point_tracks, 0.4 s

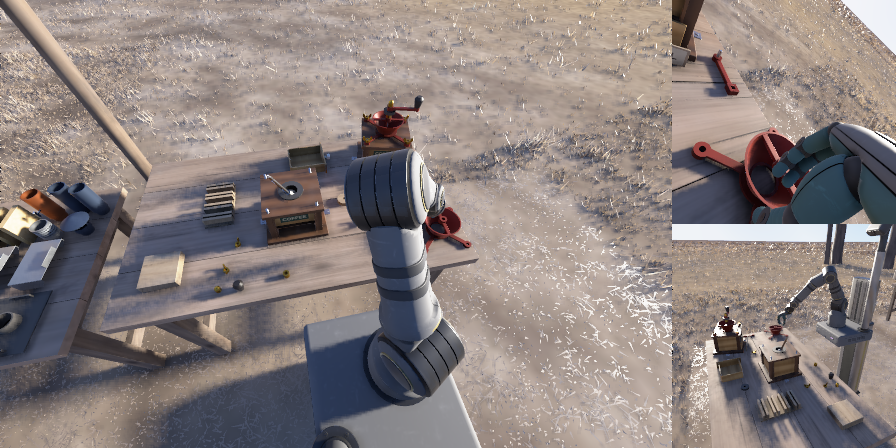R 277 -24 779, -4 52 85, 81 -48 33, 30, tips 13 18 104, 18 61 105, 4 61 106. Base. Head -11 54. Camera 1525, 0 -58 -81
0: (441.2, 190.5, 0.677)
1: (419.9, 219.1, 0.771)
2: (431.2, 211.5, 0.788)
3: (0.013, 0.018, 0.104)
4: (0.018, 0.061, 0.105)
5: (0.004, 0.061, 0.106)
base: (0.000, 0.000, 0.000)
head: (-0.200, 0.948)

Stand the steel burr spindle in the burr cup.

0: (436.3, 174.0, 0.623)
1: (409.9, 202.0, 0.722)
2: (415.9, 194.5, 0.738)
3: (0.013, 0.031, 0.101)
4: (0.018, 0.051, 0.103)
5: (0.004, 0.055, 0.104)
head: (-0.200, 0.945)
